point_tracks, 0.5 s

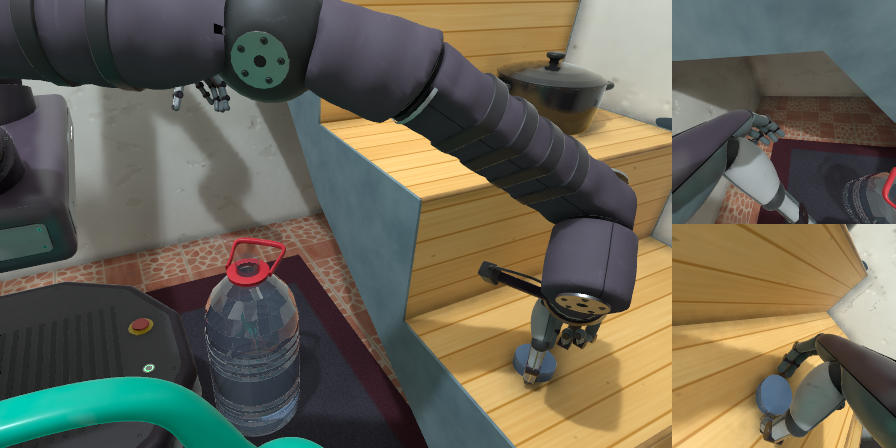R 281 183 641, -4 85 52, 55 -42 72, 66, tips 15 0 140, 23 81 140, 6 82 140, -8 32 71, -22 31 62. L -298 -262 1020, 17 98 14, -57 21 -80, 114, tips 15 24 137, 21 -109 141, 4 -109 141, -13 -110 136, -28 -111 118. Camera 501, 3 -86 -52
0: (561.6, 286.8, 0.579)
1: (528.9, 374.5, 0.610)
2: (543.4, 335.9, 0.673)
3: (0.015, 0.000, 0.140)
4: (0.023, 0.081, 0.140)
5: (0.006, 0.082, 0.140)
6: (-0.008, 0.032, 0.071)
7: (-0.022, 0.031, 0.062)
10: (188.9, 48.9, 1.004)
11: (174.7, 104.7, 0.967)
12: (223.3, 104.5, 1.074)
13: (0.015, 0.024, 0.137)
14: (0.021, -0.109, 0.141)
15: (0.004, -0.109, 0.141)
16: (-0.013, -0.110, 0.136)
17: (-0.028, -0.111, 0.118)

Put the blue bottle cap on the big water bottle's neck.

0: (559.8, 291.2, 0.582)
1: (528.9, 374.5, 0.619)
2: (540.9, 342.6, 0.670)
3: (0.015, 0.008, 0.140)
4: (0.023, 0.073, 0.140)
5: (0.006, 0.072, 0.140)
7: (-0.022, 0.031, 0.063)
10: (188.9, 48.9, 1.004)
11: (174.6, 104.7, 0.967)
12: (223.3, 104.5, 1.074)
